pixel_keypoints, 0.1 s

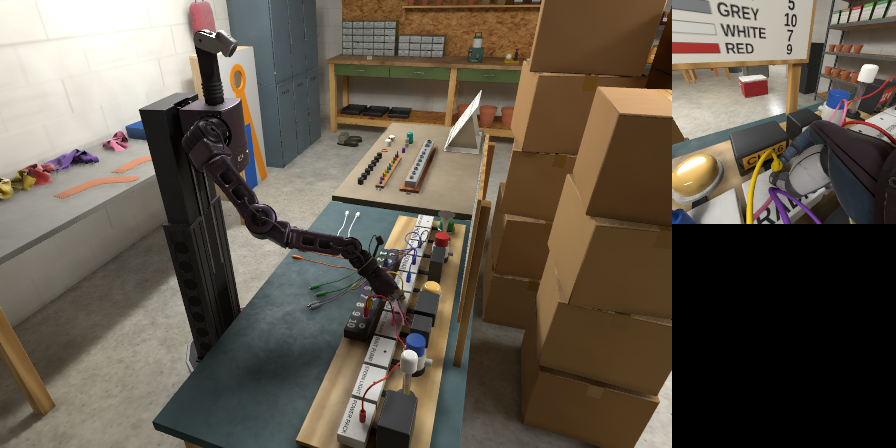R 187 205 1182, 59 56 58, 36 47 -81, 2, tips 13 29 104, 14 49 105, 5 38 53, -8 36 47, -18 35 43. Base. Camera 838, -2 -87 -50

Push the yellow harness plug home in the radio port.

R542578507561605504563609510t502525489i505473486m500499500r500500500l501499501 B500500500
